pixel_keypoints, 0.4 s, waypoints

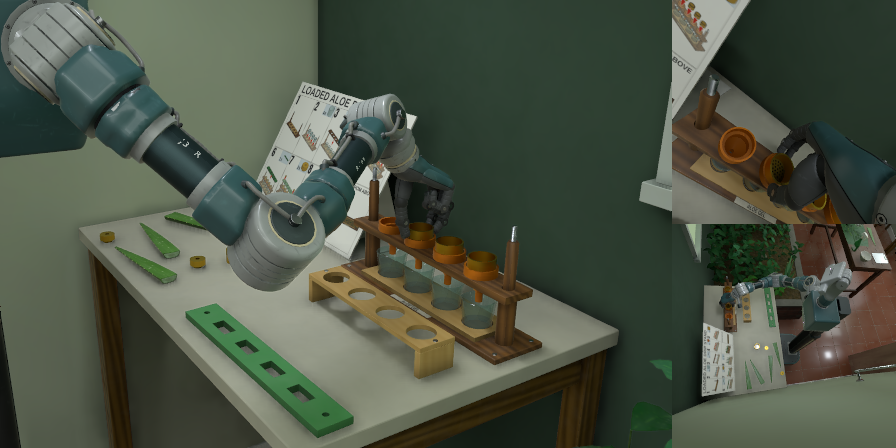R 142 4 1322, 0 95 33, 83 -18 52, 43, tips 15 15 124, 24 72 126, 6 74 125, -10 42 56, -22 42 51. Base. Camera 595, 1 -94 -35

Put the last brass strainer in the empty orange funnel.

R586374492566485490601473495t500496500i500510500m500508500r500498506l501496507 B500500500
